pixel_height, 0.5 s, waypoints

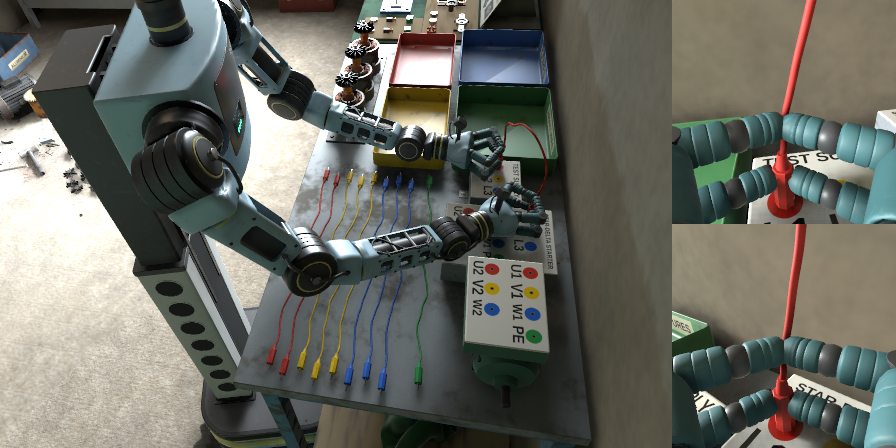R 347 793 729, 91 4 42, 42 4 -91, 0, tips 19 -5 108, 19 6 108, -19 10 106, -19 -11 108. L 316 793 876, 96 1 -29, -29 8 -95, 0, tips 19 5 108, 19 -6 108, -19 -11 108, -19 10 107. Base. Camera 894, -7 75 66, 100 9 0

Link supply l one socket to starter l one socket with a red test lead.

R539201098501500499522t500485501i500513501m500510503r500492502 L508155099500500499522t500514502i500487500m500490502r500509502 B500500500
